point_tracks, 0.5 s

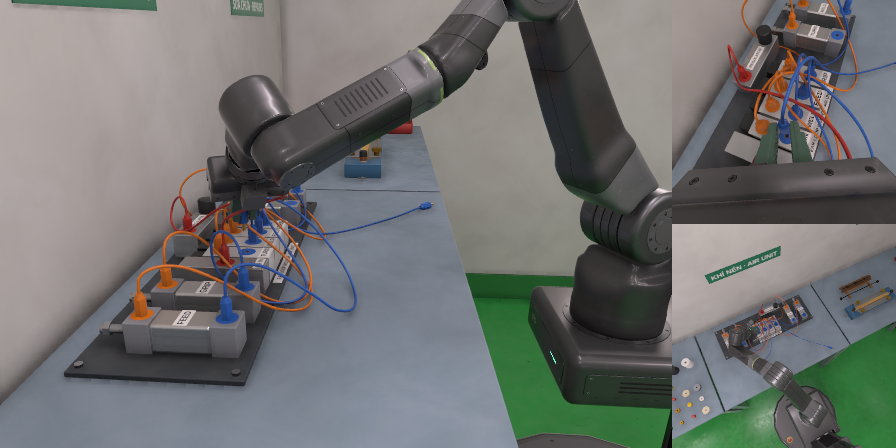R -142 -19 844, -22 50 84, 94 -12 31, 14. Base. Camera 1194, -1 -94 -34
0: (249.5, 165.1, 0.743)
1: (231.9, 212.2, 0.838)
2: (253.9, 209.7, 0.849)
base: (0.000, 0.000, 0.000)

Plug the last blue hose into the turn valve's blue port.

0: (251.8, 184.4, 0.753)
1: (238.7, 228.6, 0.850)
2: (251.6, 227.0, 0.856)
